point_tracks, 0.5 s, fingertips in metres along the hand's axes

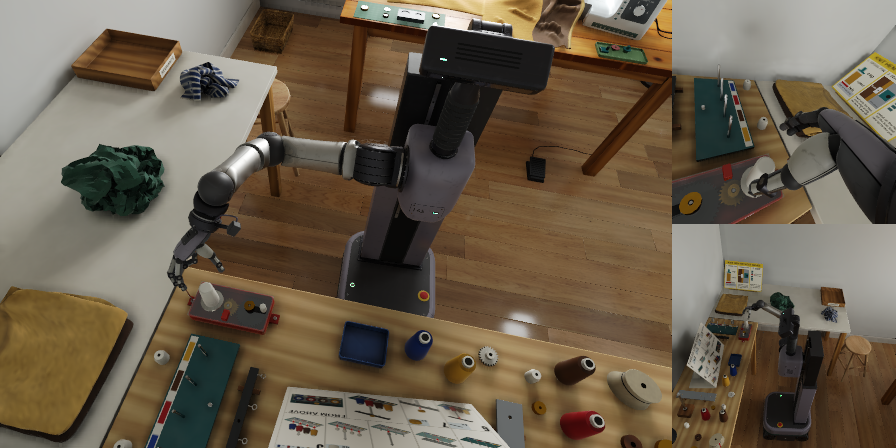R -293 114 850, 15 81 56, -87 38 -31, 73, tips 13 -4 104, 20 79 106, 5 83 105, -8 34 55. Base. Camera 1728, 6 -55 -83
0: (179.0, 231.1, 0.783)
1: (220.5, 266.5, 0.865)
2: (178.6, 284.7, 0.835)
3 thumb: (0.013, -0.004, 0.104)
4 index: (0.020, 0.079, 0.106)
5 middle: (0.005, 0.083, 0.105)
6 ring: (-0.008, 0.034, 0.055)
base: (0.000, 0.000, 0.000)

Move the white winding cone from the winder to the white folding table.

0: (185.1, 242.8, 0.835)
1: (217.4, 278.1, 0.911)
2: (190.8, 289.7, 0.892)
3 thumb: (0.013, 0.012, 0.105)
4 index: (0.020, 0.065, 0.105)
5 middle: (0.005, 0.067, 0.105)
6 ring: (-0.009, 0.034, 0.055)
